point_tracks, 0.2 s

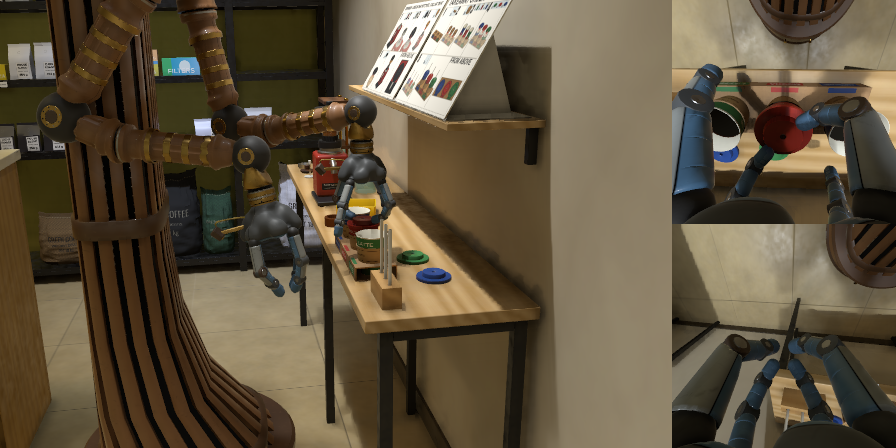R -106 129 1418, 25 96 12, 58 -25 78, 25, tips 0 -22 179, 23 0 179, 0 23 179, -23 0 179. L 73 -9 1752, 4 97 25, -81 -12 57, 49, tips 0 35 164, 116 0 177, 0 -34 163, -115 0 177. Base. Camera 578, -2 -96 -27
0: (270.3, 229.7, 1.404)
1: (278.2, 287.6, 1.401)
2: (291.9, 280.8, 1.436)
3: (0.000, -0.022, 0.179)
4: (0.023, 0.000, 0.179)
5: (0.000, 0.023, 0.179)
6: (-0.023, 0.000, 0.179)
10: (361.6, 174.5, 1.721)
11: (351.8, 218.2, 1.771)
12: (374.1, 221.2, 1.732)
13: (0.000, 0.035, 0.164)
14: (0.116, 0.000, 0.177)
15: (0.000, -0.034, 0.163)
16: (-0.115, 0.000, 0.177)
base: (0.000, 0.000, 0.000)

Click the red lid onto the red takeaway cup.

0: (270.5, 229.7, 1.404)
1: (278.3, 287.6, 1.401)
2: (292.1, 280.8, 1.436)
4: (0.024, 0.000, 0.179)
5: (0.000, 0.024, 0.179)
10: (361.3, 175.5, 1.721)
11: (353.7, 219.5, 1.768)
12: (371.1, 222.0, 1.737)
13: (0.000, 0.033, 0.163)
15: (0.000, -0.032, 0.162)
